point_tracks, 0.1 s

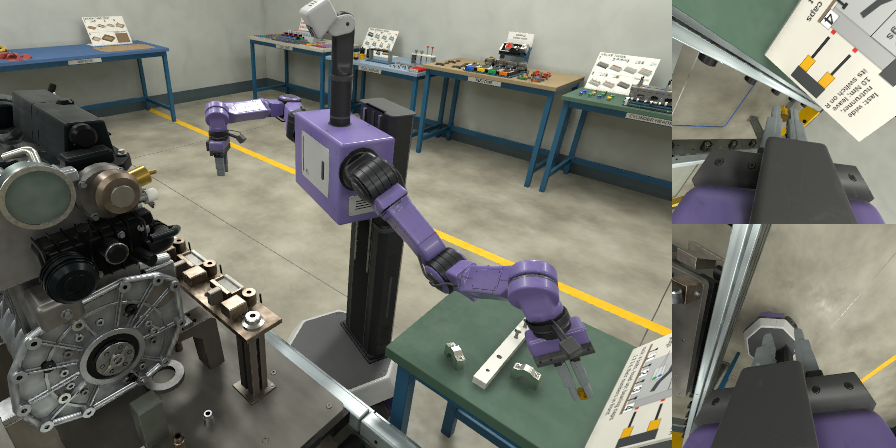R -419 -199 1644, -3 87 49, 7 -48 87, 30. L 431 290 783, 45 89 11, 85 -38 -36, 11. Base. Camera 823, 3 -87 -49
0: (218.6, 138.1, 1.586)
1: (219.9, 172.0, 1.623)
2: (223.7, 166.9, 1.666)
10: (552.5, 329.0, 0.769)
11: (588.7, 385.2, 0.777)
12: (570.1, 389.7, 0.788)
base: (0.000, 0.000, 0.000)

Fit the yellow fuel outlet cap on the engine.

0: (218.4, 138.3, 1.586)
1: (219.6, 172.1, 1.623)
2: (223.5, 167.0, 1.666)
10: (550.7, 329.2, 0.767)
11: (584.6, 386.4, 0.776)
12: (572.5, 389.4, 0.783)
